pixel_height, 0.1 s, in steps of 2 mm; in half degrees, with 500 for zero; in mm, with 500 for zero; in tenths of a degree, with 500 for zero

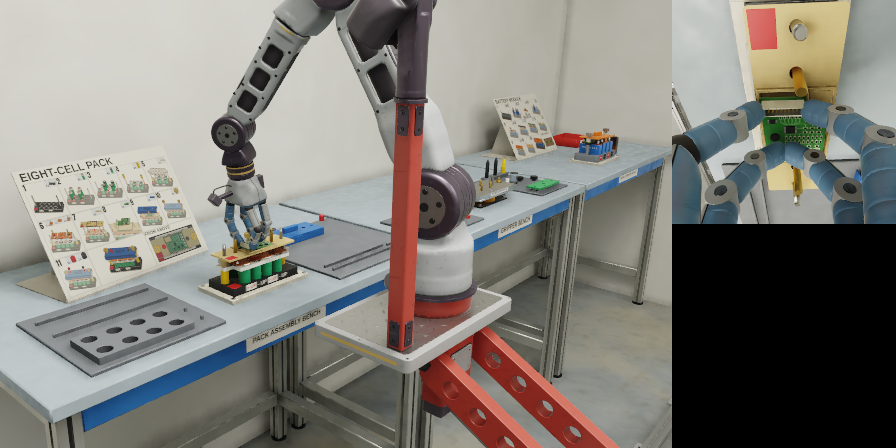R -181 454 1391, 11 98 14, -74 -1 67, 26, tips 18 -21 146, 18 21 146, -18 5 146, -18 -5 146. Base. Camera 1430, 0 29 96, 100 -1 0

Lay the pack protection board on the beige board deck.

R250238487497500498485t500519493i500475490m500475485r500526485
